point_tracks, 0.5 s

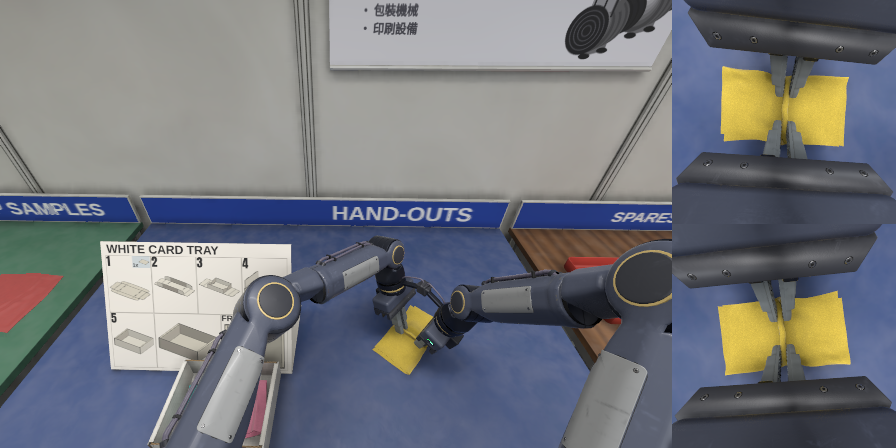R 211 287 770, -25 60 76, 69 -44 58, 8. L 167 263 802, 25 89 38, -68 44 -58, 8. Base. Camera 1511, 0 -80 -61
0: (445.9, 322.0, 0.679)
1: (417.6, 343.4, 0.762)
2: (423.6, 336.0, 0.778)
10: (391.9, 287.4, 0.756)
11: (397.0, 328.9, 0.794)
12: (403.2, 322.1, 0.810)
base: (0.000, 0.000, 0.000)

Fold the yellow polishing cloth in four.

0: (447.7, 317.0, 0.668)
1: (419.0, 339.2, 0.751)
2: (424.6, 332.5, 0.766)
10: (392.5, 282.4, 0.746)
11: (398.0, 324.3, 0.784)
12: (403.6, 318.1, 0.799)
